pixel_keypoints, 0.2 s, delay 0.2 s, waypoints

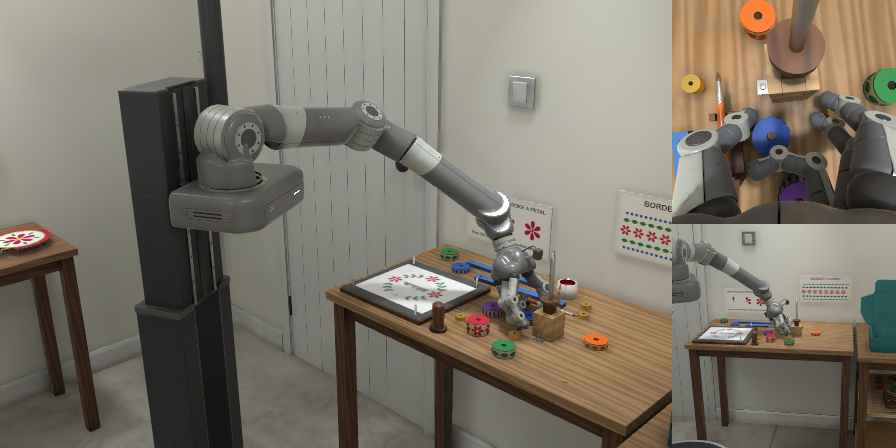R 483 227 1816, 31 94 -15, -84 20 -51, 72, tips 0 -49 176, 30 55 178, 0 46 178, -30 -25 119. Base. Camera 853, -3 -94 -33

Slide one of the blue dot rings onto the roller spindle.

R669565504698626503674639506t500500500i500501501m500500500r500500500
